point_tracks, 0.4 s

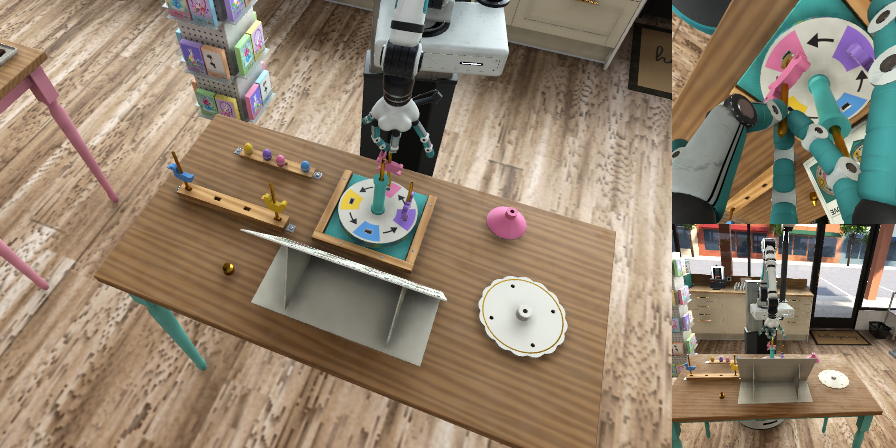R 134 -192 1155, 2 54 84, -58 69 -43, 3, tips 0 -9 146, 90 -29 145, 6 7 147, -6 8 146, -95 -31 143. Base. Camera 1061, -1 -55 -83
0: (394.9, 106.6, 1.053)
1: (393.1, 140.5, 1.159)
2: (388.0, 146.4, 1.150)
3: (0.000, -0.009, 0.146)
4: (0.090, -0.029, 0.145)
5: (0.006, 0.007, 0.147)
6: (-0.006, 0.008, 0.146)
7: (-0.095, -0.031, 0.143)
base: (0.000, 0.000, 0.000)

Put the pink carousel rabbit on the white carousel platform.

0: (393.7, 111.4, 1.065)
1: (391.7, 145.0, 1.170)
2: (387.2, 150.0, 1.162)
3: (0.000, 0.002, 0.140)
5: (-0.001, -0.001, 0.141)
6: (-0.001, 0.000, 0.141)
7: (-0.100, -0.032, 0.140)
